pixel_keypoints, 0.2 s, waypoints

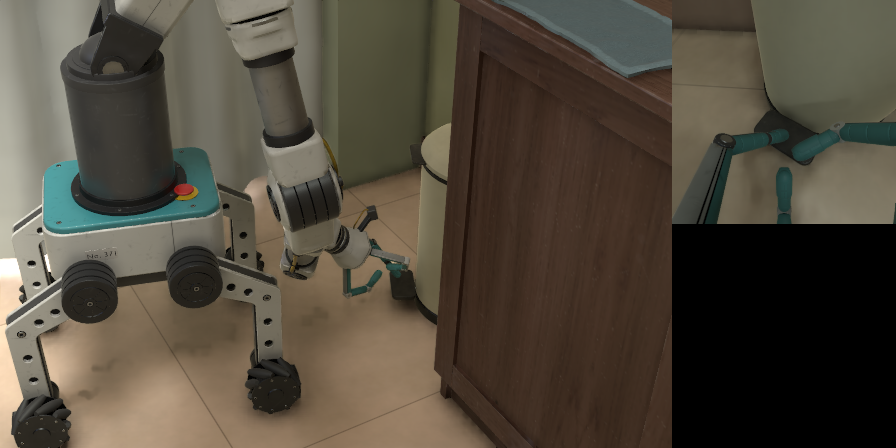R 125 104 2020, 60 36 72, 19 81 -56, 9, tips 0 0 200, 13 8 146, -14 8 146. Camera 1293, 0 -83 -56

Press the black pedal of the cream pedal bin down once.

R527557506557576507561596505t500500500i500500500m500500500
